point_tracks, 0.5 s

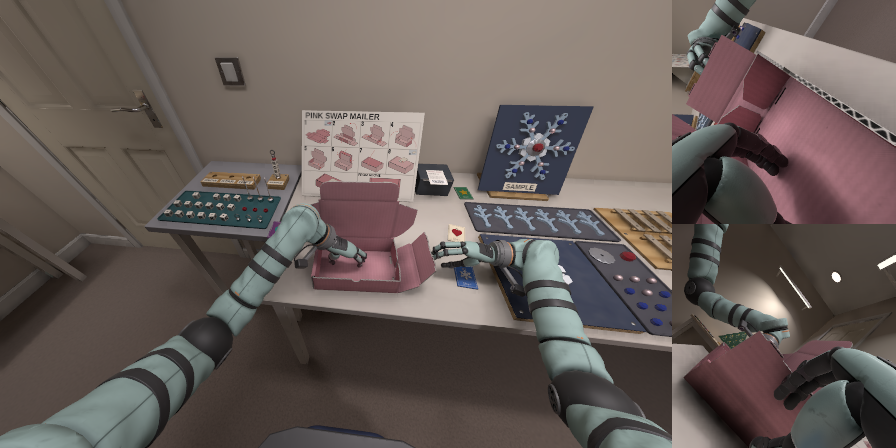R 269 93 574, -71 36 60, -68 -56 -47, 36, tips 13 16 104, 17 64 105, 4 65 105. L 27 110 627, 4 57 82, -100 -2 7, 62, tips 10 -4 105, 16 -77 105, 3 -79 105. Base. Camera 535, -2 -71 -70
0: (493.3, 245.3, 0.502)
1: (444.9, 264.5, 0.587)
2: (434.8, 253.9, 0.561)
3: (0.013, 0.016, 0.104)
4: (0.017, 0.064, 0.105)
5: (0.004, 0.065, 0.105)
10: (344.4, 240.5, 0.529)
11: (330.3, 261.7, 0.630)
12: (359.4, 262.7, 0.624)
13: (0.010, -0.004, 0.105)
14: (0.016, -0.077, 0.105)
15: (0.003, -0.079, 0.105)
base: (0.000, 0.000, 0.000)

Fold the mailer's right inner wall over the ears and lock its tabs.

0: (456.8, 243.6, 0.508)
1: (414.5, 263.4, 0.594)
2: (401.9, 251.4, 0.564)
3: (0.013, 0.012, 0.104)
4: (0.017, 0.067, 0.105)
5: (0.004, 0.067, 0.105)
10: (344.0, 243.4, 0.540)
11: (328.8, 263.9, 0.640)
12: (359.0, 265.1, 0.635)
13: (0.013, 0.000, 0.104)
14: (0.017, -0.079, 0.106)
